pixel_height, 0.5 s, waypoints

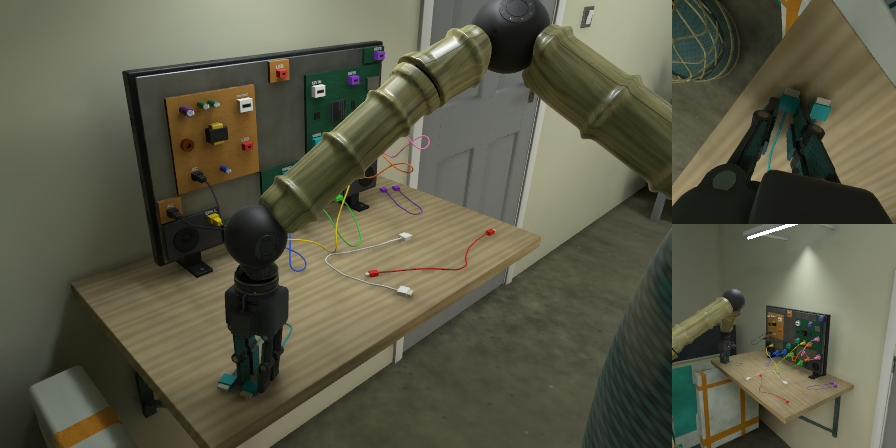R -115 569 618, -3 100 -6, -93 -1 38, 22. Camera 589, 1 45 89, 100 -1 0

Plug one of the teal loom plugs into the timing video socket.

R258354045500500500478
